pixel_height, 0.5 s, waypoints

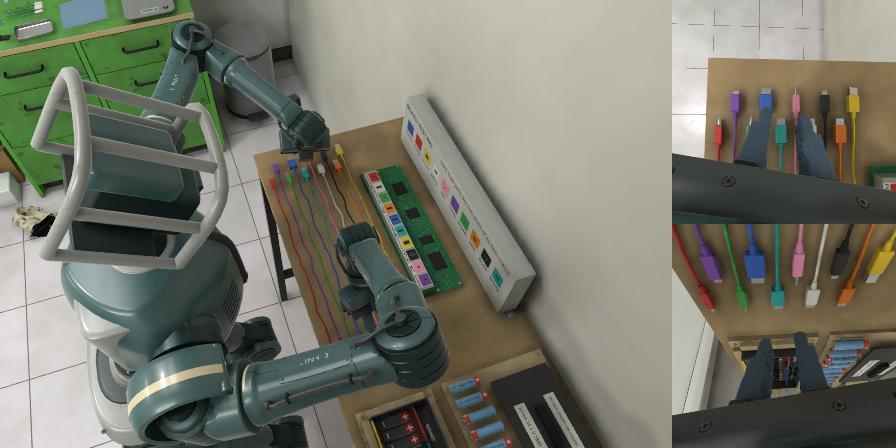R 87 1023 445, 23 85 -47, 86 5 52, 22. L -82 1020 920, -12 85 51, 99 5 14, 25. Base. Camera 1112, 0 82 57, 100 0 0

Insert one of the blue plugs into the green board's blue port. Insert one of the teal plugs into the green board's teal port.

R381339050496523491500 L294155048508478496500 B500500500
